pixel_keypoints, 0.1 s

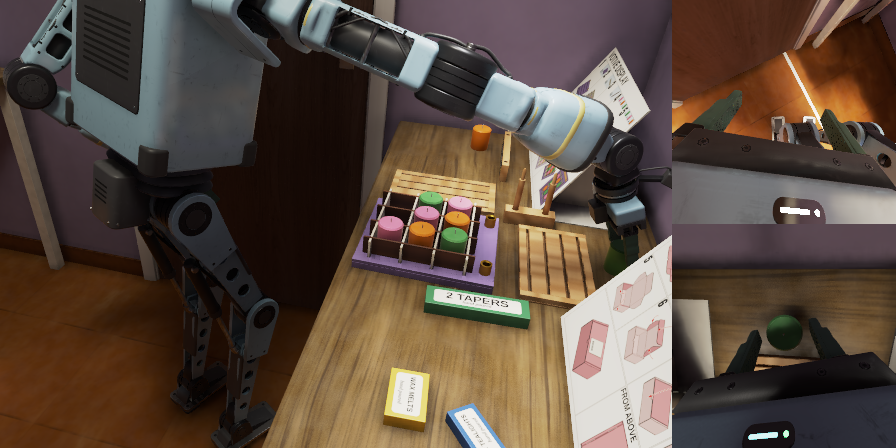R 526 41 1045, 35 78 52, -1 55 -83, 67. L -363 -93 1587, 45 57 69, 57 41 -71, 110. Base. Camera 1447, 3 -83 -55

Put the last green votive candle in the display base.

R778453500778521484789543516 L342407500 B500500500
